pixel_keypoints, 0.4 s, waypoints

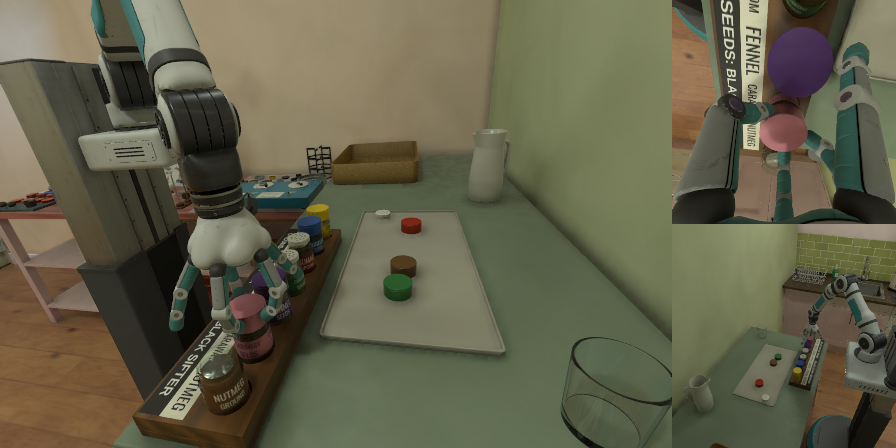R -129 119 441, 9 91 40, 53 29 -79, 51, tips 0 -33 146, 97 -31 142, 19 27 146, -20 28 146, -89 -29 146. Base. Camera 390, -9 -91 -40

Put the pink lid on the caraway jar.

R391507498402601502418640494t500498500i501500500m501502500r499502500l500500499 B500500500
